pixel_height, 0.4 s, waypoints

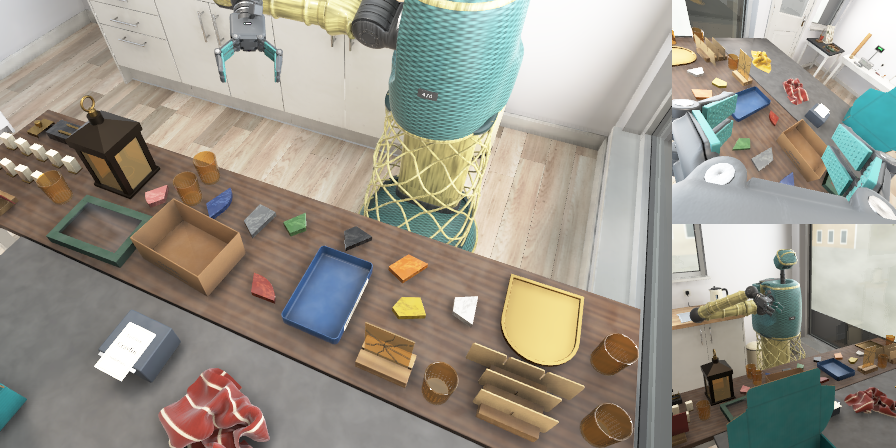R -211 592 904, 7 47 -88, -98 -11 -14, 112. Base. Camera 1002, -2 78 62, 100 2 0

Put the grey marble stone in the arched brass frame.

R250076409500500500500 B500500597
